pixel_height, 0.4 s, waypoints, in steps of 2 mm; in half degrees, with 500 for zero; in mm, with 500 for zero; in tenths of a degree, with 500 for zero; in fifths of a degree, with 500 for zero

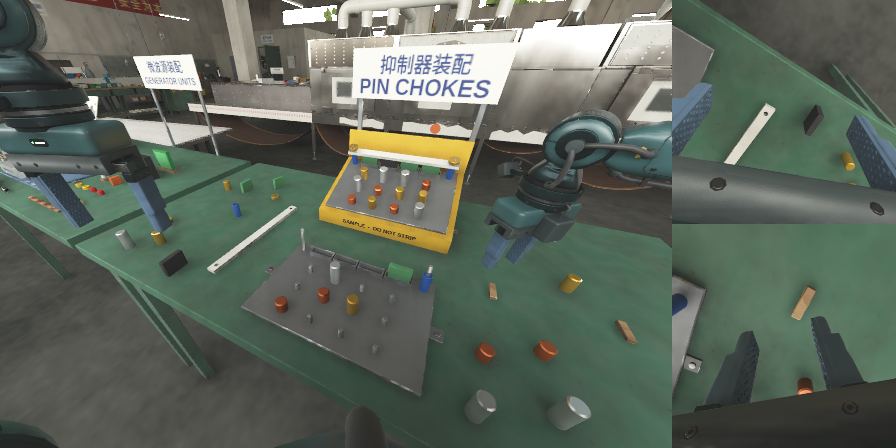R 298 279 297, -2 100 5, 97 0 24, 44. L -294 166 254, 0 100 0, -99 0 10, 110. Base. Head 6 34. Camera 1226, 0 57 82, 100 0 0

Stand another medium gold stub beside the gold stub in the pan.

R579261464494518498500 L118218530 B500500500 E500500
